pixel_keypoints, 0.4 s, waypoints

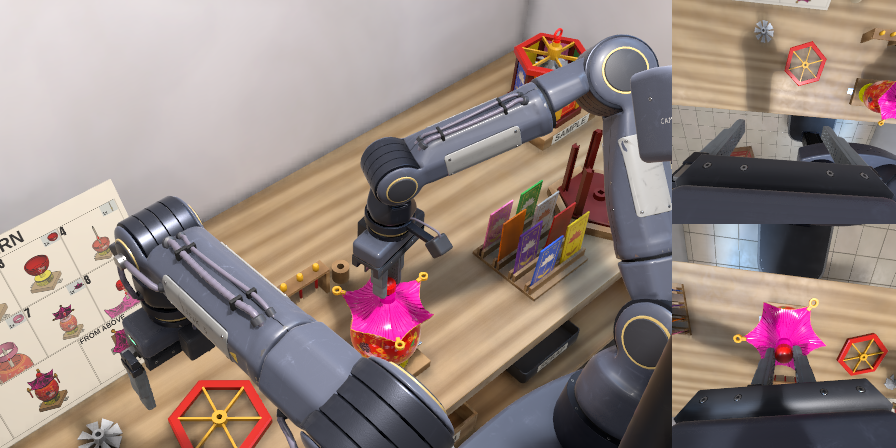R 76 86 1236, 2 69 72, -63 57 -54, 25. L -170 170 975, 1 69 72, 77 -47 44, 110. Base. Camera 1160, -1 -69 -72

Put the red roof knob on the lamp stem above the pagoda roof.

R553505502556577500543598504 L341619500 B500500500
